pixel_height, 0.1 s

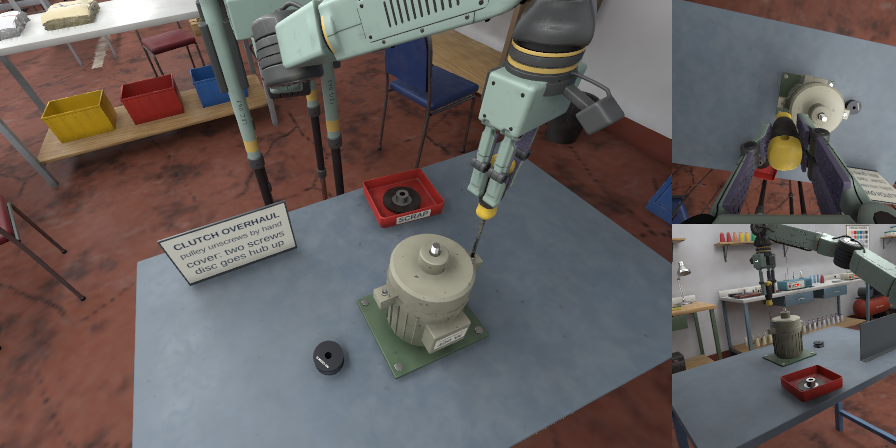R 192 301 337, 0 100 -1, -85 0 -53, 31. Base. Camera 628, -6 74 67, 100 8 0

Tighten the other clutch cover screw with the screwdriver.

R496181324501559499491
